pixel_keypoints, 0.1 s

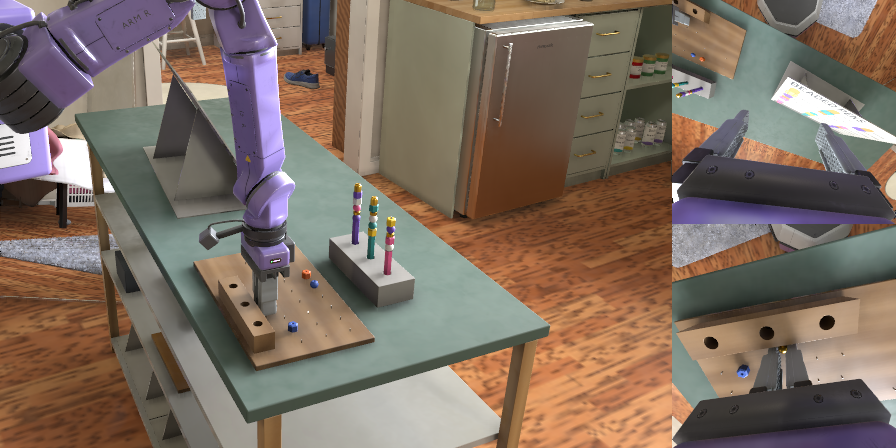R -116 132 1278, -3 89 45, -42 -42 80, 12. L -232 -388 1466, -4 89 45, -63 -37 68, 94. Base. Camera 721, 4 -89 -45

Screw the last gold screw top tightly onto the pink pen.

R431502493434606495428594492 L374115500 B500500500
